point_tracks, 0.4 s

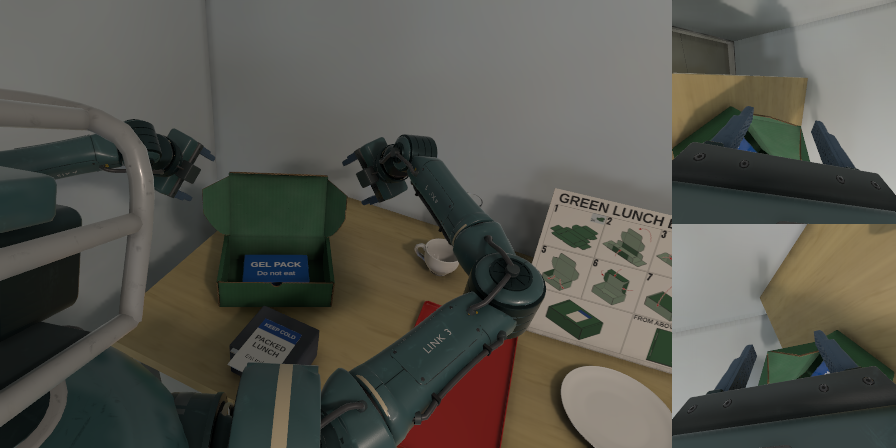R 47 -90 961, -41 13 90, 44 89 7, 81. L -278 -96 917, 15 13 98, 49 -87 5, 81. Base. Camera 719, 9 -80 -59
0: (386.7, 165.9, 0.853)
1: (346.7, 158.3, 0.958)
2: (368.0, 201.6, 0.965)
10: (165.2, 158.8, 0.799)
11: (208.5, 153.1, 0.919)
12: (183.1, 197.1, 0.915)
base: (0.000, 0.000, 0.000)

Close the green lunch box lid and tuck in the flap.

0: (368.6, 172.4, 0.897)
1: (332.4, 164.4, 1.002)
2: (352.7, 205.8, 1.009)
10: (179.1, 163.4, 0.863)
11: (217.8, 157.5, 0.983)
12: (194.2, 198.7, 0.978)
